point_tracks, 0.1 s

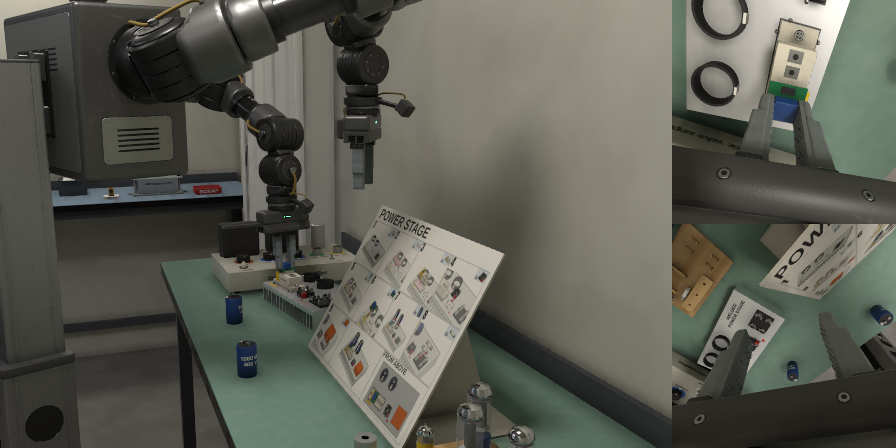R 51 -81 1325, 1 98 20, -26 19 -95, 60. L -114 87 1610, 4 99 14, -87 11 -48, 19. Base. Camera 490, -1 -98 -19
0: (361.9, 113.7, 1.302)
1: (367.0, 176.3, 1.363)
2: (357.3, 182.1, 1.287)
10: (281.3, 208.6, 1.593)
11: (276.4, 262.6, 1.601)
12: (292.0, 260.3, 1.619)
base: (0.000, 0.000, 0.000)

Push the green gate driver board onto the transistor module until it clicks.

0: (363.0, 113.8, 1.303)
1: (367.9, 176.4, 1.364)
2: (358.3, 182.1, 1.289)
10: (281.4, 207.8, 1.592)
11: (280.2, 261.4, 1.603)
12: (288.4, 260.2, 1.613)
